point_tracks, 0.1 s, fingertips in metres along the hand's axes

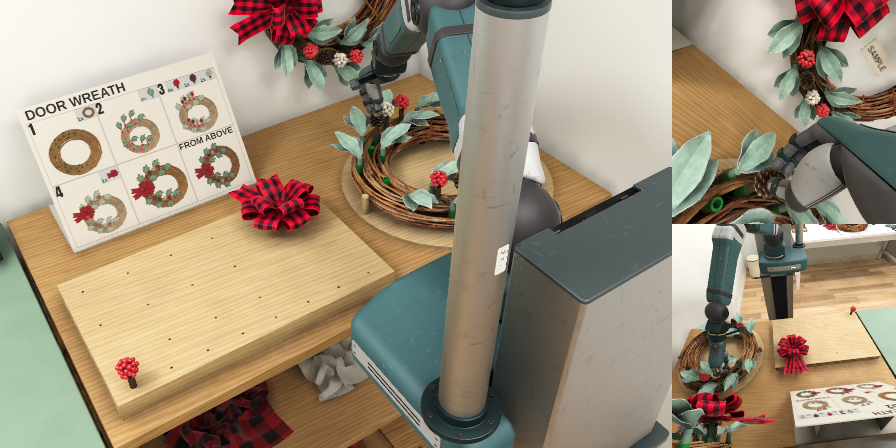R 87 -252 1601, 13 73 67, -31 -61 73, 10, tips 16 37 122, 23 60 124, 6 64 125. Base. Camera 940, -3 -77 -64
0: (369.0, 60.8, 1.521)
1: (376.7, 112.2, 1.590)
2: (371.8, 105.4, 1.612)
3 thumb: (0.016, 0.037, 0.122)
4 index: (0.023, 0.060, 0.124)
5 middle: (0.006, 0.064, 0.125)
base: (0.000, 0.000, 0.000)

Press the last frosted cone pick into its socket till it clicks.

0: (369.2, 64.8, 1.528)
1: (376.2, 114.9, 1.600)
2: (373.0, 110.4, 1.615)
3 thumb: (0.017, 0.054, 0.116)
4 index: (0.022, 0.053, 0.122)
5 middle: (0.006, 0.053, 0.121)
